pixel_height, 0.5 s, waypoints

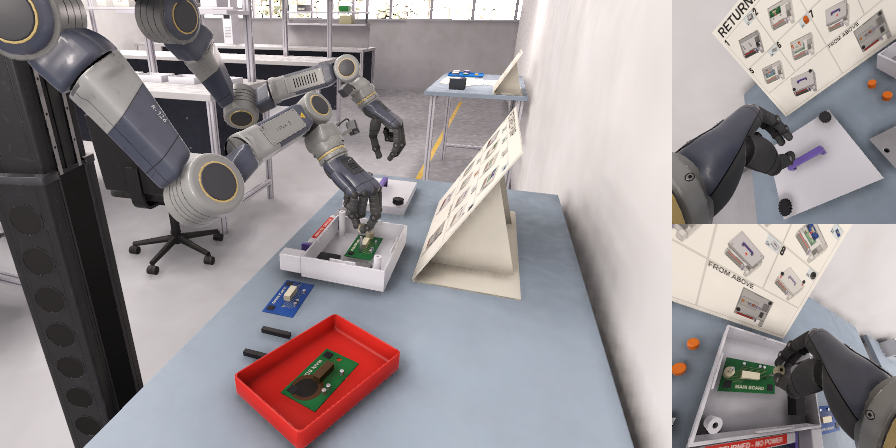R 55 369 809, 3 100 -3, 77 -4 -63, 7, tips 16 35 124, 24 58 125, 6 56 125, -10 43 56, -22 42 51. L 132 320 1144, 0 100 0, -95 0 32, 16, tips 15 -32 124, 24 -62 126, 6 -62 125, -10 -40 66, -21 -39 60. Base. Camera 447, 0 42 91, 100 -1 0

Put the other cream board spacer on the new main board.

R359231059500500500493t500510497i499494498m499495497r500499500l501499500 L384153127500500500499t500500500i500500500m500500500l500500500 B500500500
